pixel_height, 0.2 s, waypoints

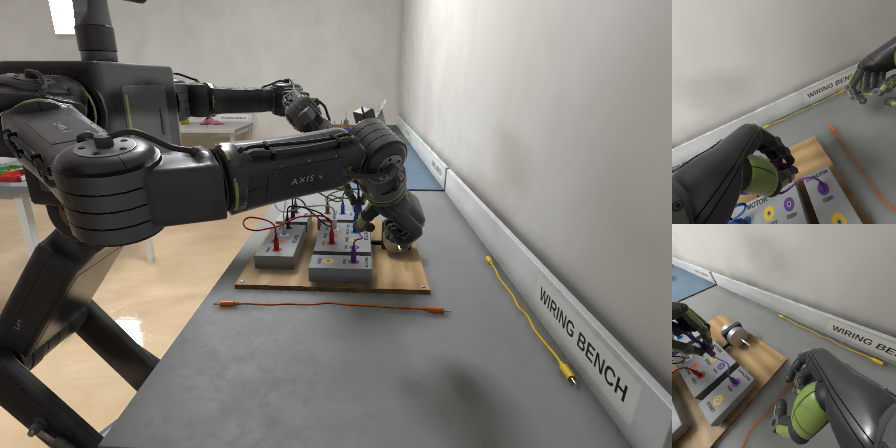R 73 250 667, -36 78 51, 92 21 32, 14, tips 17 27 107, 17 68 108, 6 43 74, -10 40 66, -21 39 60. L 45 244 859, 7 96 -29, -100 8 4, 0, tips 15 -40 124, 24 -58 126, 5 -52 124, -10 -42 56, -22 -42 51. Base. Camera 407, 0 33 94, 100 0 0

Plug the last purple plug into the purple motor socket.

R376247137498496490501t500500500i500500500m500500500r500500499l500500500 L355200153518500500500t502482493i497511496m500505497r500501501l501500501 B500500500
